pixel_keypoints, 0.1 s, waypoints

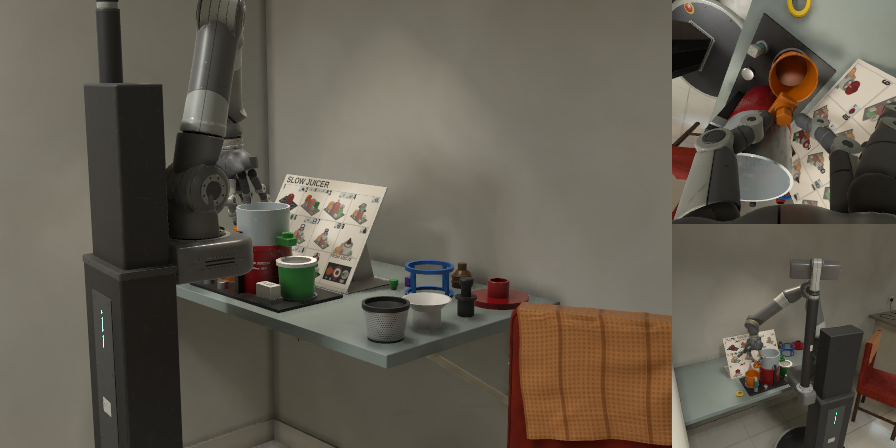R -254 -25 2362, 11 98 14, 31 -17 93, 30, tips 0 -28 176, 30 124 157, 0 25 178, -30 122 160. Base. Camera 1317, -1 -98 -17

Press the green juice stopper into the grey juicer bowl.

R402379494404448494412444494t500500500i500500500m500500500r500504497 B501500500
